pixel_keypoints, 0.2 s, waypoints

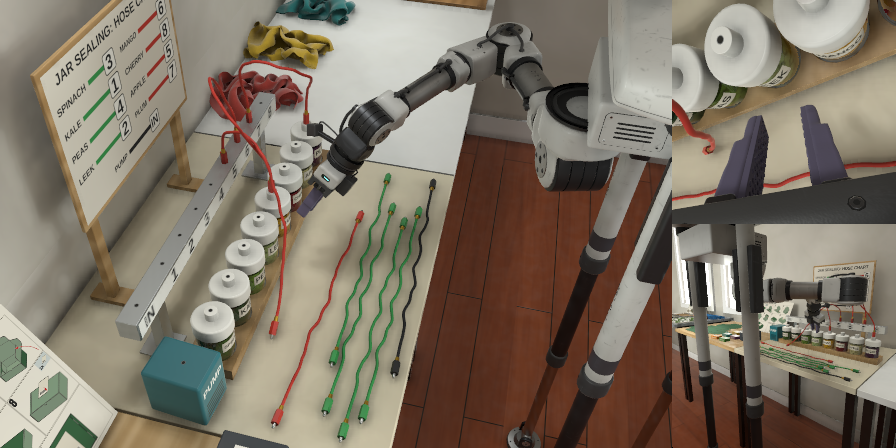R -57 -34 1419, -54 67 51, 35 -37 86, 26. Base. Camera 1896, 0 -73 -69

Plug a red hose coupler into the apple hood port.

R498449475459515480473507479 B499500500
